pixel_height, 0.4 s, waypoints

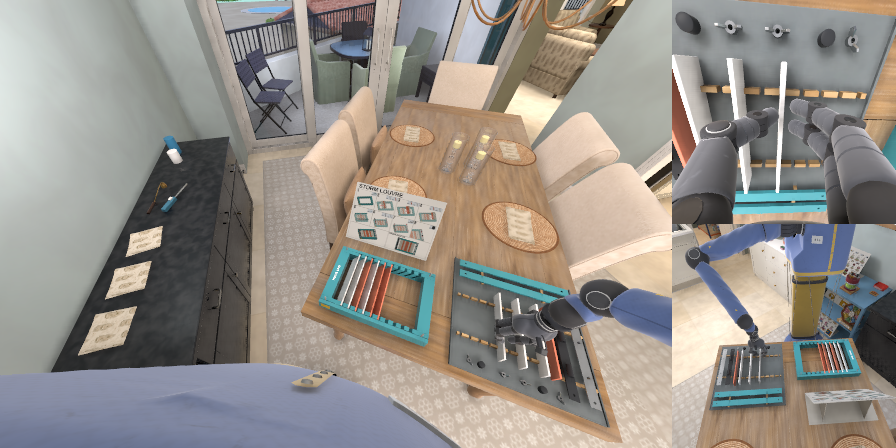R 613 894 227, -5 100 2, -93 -5 37, 13, tips 0 -19 177, 15 17 178, -15 17 178. Base. Camera 975, 0 76 65, 100 1 0

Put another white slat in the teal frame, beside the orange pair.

R504337067500499500500t500501500i500499500m500499500 B500500500
